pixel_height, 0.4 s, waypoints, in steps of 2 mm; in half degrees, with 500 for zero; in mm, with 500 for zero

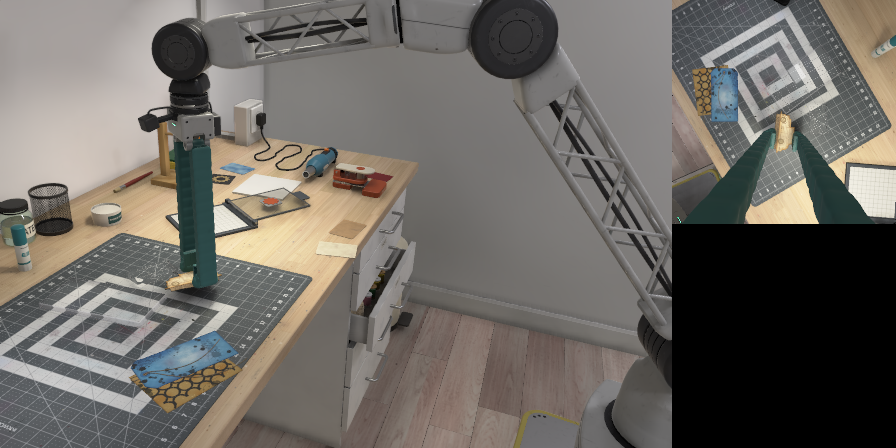R -236 578 996, 0 100 0, -55 0 84, 43. Camera 1412, 2 43 90, 100 -5 0

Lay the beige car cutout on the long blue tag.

R191304425500490500499
